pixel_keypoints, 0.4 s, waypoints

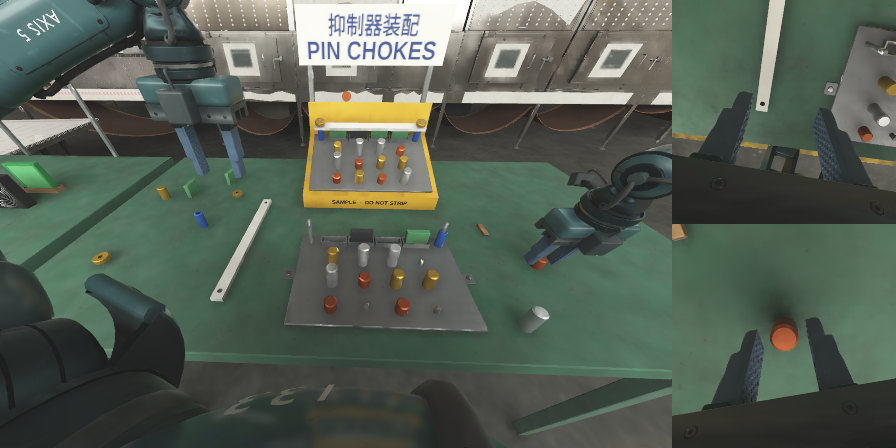R 415 67 448, 0 64 76, 100 2 -2, 36. L -182 -89 353, -1 76 65, 99 8 -7, 51. Base. Head 23 40. Camera 1218, 0 -77 -64

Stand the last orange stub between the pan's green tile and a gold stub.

R754495514688552511716553511 L353280501 B500500500
